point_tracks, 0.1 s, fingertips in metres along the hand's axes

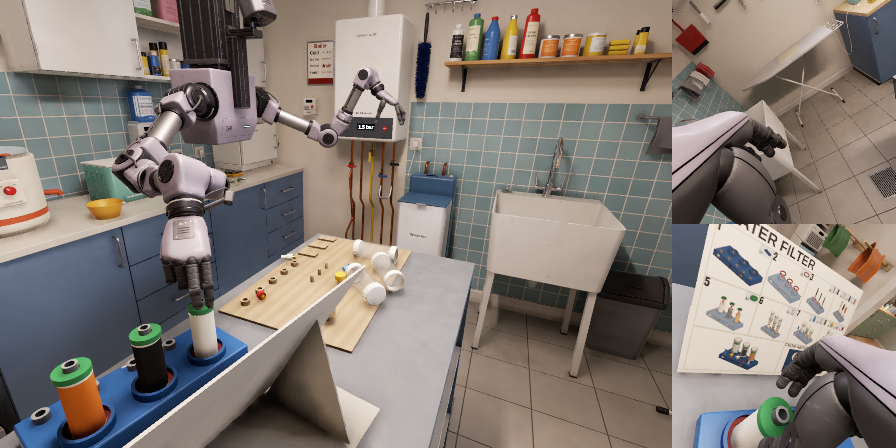R -240 124 623, 0 94 33, 34 31 -89, 52, tips 15 13 125, 24 80 126, 5 80 125, -11 40 66, -27 37 59. L 239 -463 1555, -1 94 33, -95 -11 29, 96, tips 15 12 123, 26 -105 124, 5 -106 125, -16 -106 122, -40 -102 103. Base. Camera 496, 1 -94 -33
0: (194.0, 229.1, 0.584)
1: (203.2, 281.8, 0.655)
2: (203.1, 301.1, 0.591)
3 thumb: (0.015, 0.013, 0.125)
4 index: (0.024, 0.080, 0.126)
5 middle: (0.005, 0.080, 0.125)
6 ring: (-0.011, 0.040, 0.066)
7 little: (-0.027, 0.037, 0.059)
10: (389.4, 92.7, 1.515)
11: (375.1, 120.6, 1.571)
12: (400.6, 121.3, 1.538)
13 thumb: (0.015, 0.012, 0.123)
14 index: (0.026, -0.105, 0.124)
15 middle: (0.005, -0.106, 0.125)
16 ring: (-0.016, -0.106, 0.122)
17 little: (-0.040, -0.102, 0.103)
base: (0.000, 0.000, 0.000)

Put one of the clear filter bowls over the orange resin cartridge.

0: (216.5, 222.0, 0.608)
1: (219.1, 272.8, 0.683)
2: (226.2, 293.1, 0.609)
3 thumb: (0.015, 0.007, 0.124)
4 index: (0.024, 0.087, 0.126)
5 middle: (0.005, 0.087, 0.125)
7 little: (-0.027, 0.038, 0.059)
10: (389.4, 92.7, 1.515)
11: (375.1, 120.6, 1.572)
12: (400.6, 121.3, 1.538)
